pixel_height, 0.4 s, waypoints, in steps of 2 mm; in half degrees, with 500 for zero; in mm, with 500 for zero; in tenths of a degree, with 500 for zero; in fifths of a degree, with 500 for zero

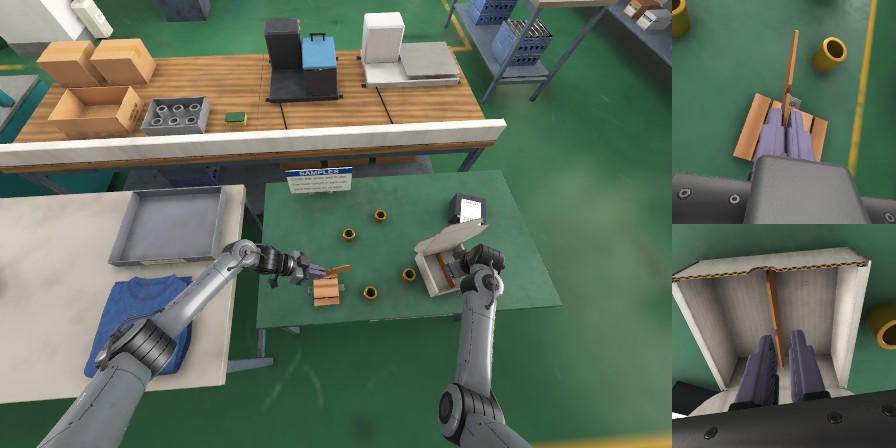R 401 845 256, 2 99 17, -94 7 -33, 16. L -53 843 244, 74 67 2, 21 -20 -96, 6. Base. Head 0 63. Camera 1745, 0 89 46, 100 0 0

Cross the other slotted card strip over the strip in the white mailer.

R433264466540457475522 L332270472449464475494 B500500500 E500500
